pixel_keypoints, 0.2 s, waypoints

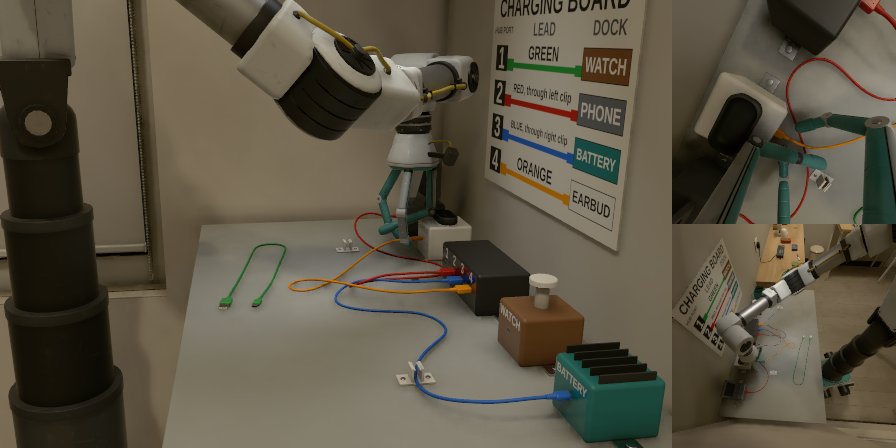R 131 47 1155, 2 97 23, -98 6 -17, 53, tips 0 54 154, 21 12 176, -19 10 177. Base. Camera 362, 0 -96 -27

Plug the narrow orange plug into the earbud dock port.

R573433499592535499554538499t500467510i504503493m494504493 B500500500
